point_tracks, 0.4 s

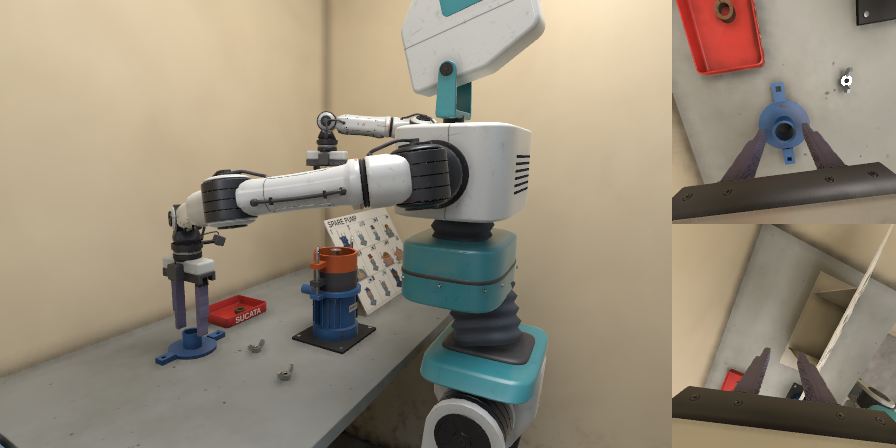R -29 -72 1408, -1 99 16, 96 5 -28, 50. L -340 241 1004, 0 99 16, 84 9 -54, 66. Base. Camera 457, 1 -99 -16
0: (326.2, 164.3, 1.389)
1: (316.0, 200.7, 1.418)
2: (336.3, 201.5, 1.398)
10: (187.9, 276.0, 0.985)
11: (202.9, 329.5, 0.981)
12: (178.7, 321.5, 1.028)
base: (0.000, 0.000, 0.000)

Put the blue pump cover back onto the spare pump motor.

0: (326.1, 164.3, 1.389)
1: (316.0, 200.7, 1.418)
2: (336.3, 201.5, 1.398)
10: (188.4, 286.8, 0.990)
11: (197.3, 338.0, 0.997)
12: (184.4, 333.3, 1.022)
